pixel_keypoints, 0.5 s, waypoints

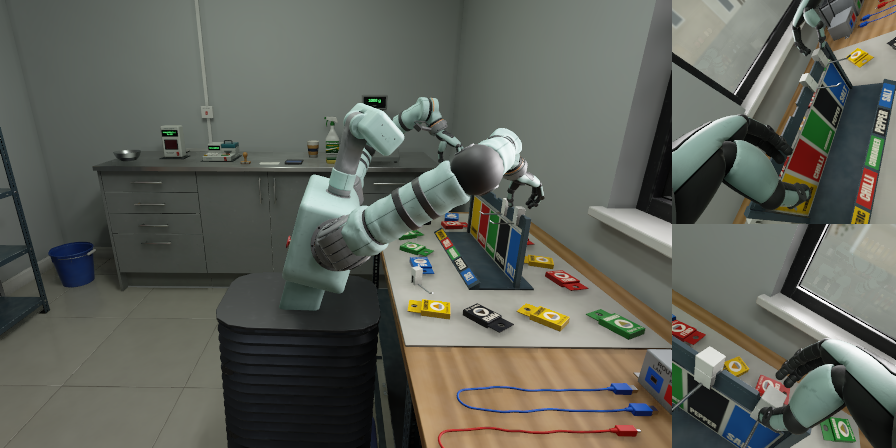R 497 -56 1068, 3 77 63, 100 -2 -2, 34, tips 12 16 104, 18 63 105, 3 63 105. L 379 -197 1323, 0 95 31, -85 -16 50, 36, tips 12 -15 105, 18 -63 105, 4 -63 105. Base. Camera 538, 0 -94 -33

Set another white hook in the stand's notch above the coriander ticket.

R690390489t500500500i500500500m500500500 L615355499602409501621411498t500500500m500500500
